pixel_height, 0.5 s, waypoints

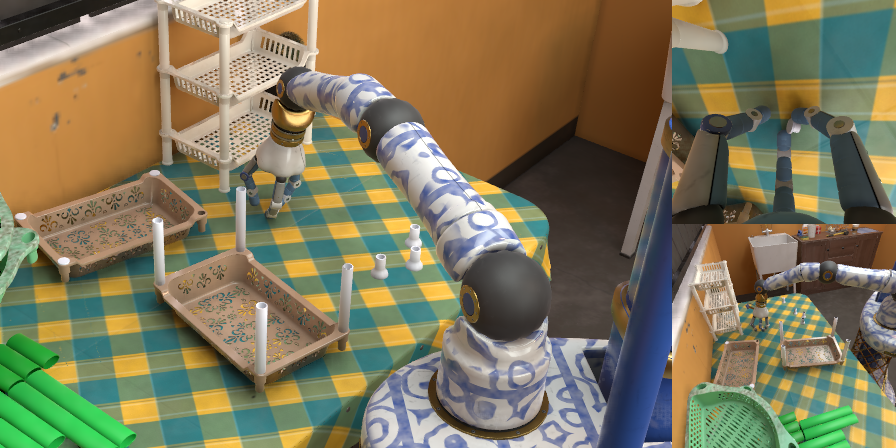R -61 1101 1716, -18 98 6, 92 19 -35, 27, tips 0 -26 147, 17 9 147, -17 10 146. Camera 1119, 3 55 83, 100 -6 0

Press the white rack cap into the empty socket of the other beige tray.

R268204018500500500484t500500500i492499499m506497500
